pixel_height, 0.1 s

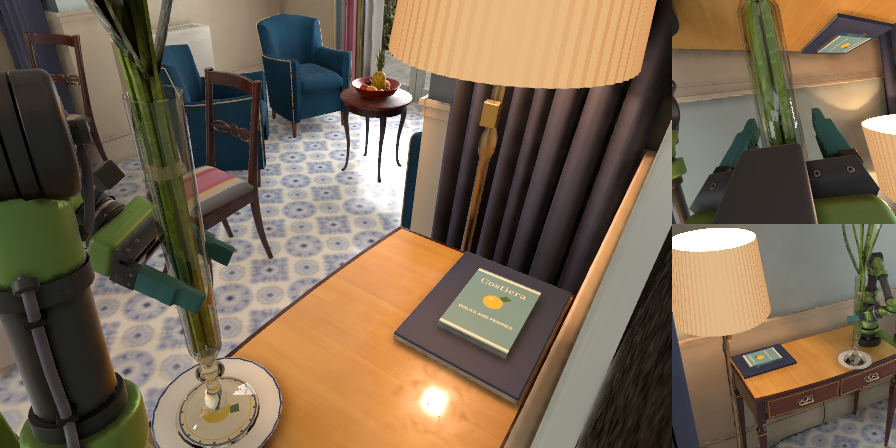R -147 353 419, 90 41 -17, 19 0 98, 76. Camera 626, 1 55 83, 100 -1 0

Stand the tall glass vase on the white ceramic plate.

R198274270500500501514
